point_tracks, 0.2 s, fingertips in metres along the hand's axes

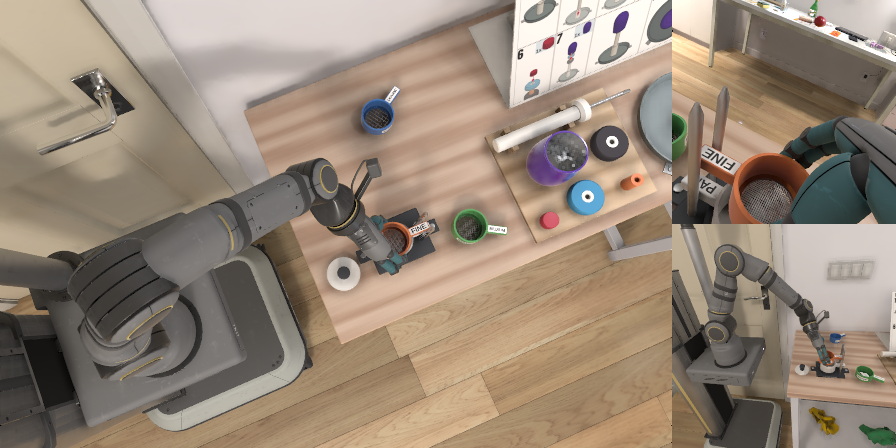R 95 28 951, 42 -2 91, 40 90 -16, 55, tips 12 5 104, 18 73 105, 3 73 105. Base. Camera 1819, 0 -16 -99
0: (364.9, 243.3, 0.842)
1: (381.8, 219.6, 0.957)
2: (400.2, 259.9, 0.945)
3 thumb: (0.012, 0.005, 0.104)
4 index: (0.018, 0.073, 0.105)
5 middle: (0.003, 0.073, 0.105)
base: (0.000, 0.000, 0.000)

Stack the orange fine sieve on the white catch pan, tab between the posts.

0: (370.0, 241.2, 0.847)
1: (388.0, 221.7, 0.961)
2: (402.7, 253.8, 0.951)
3 thumb: (0.013, 0.015, 0.104)
4 index: (0.018, 0.066, 0.105)
5 middle: (0.003, 0.070, 0.105)
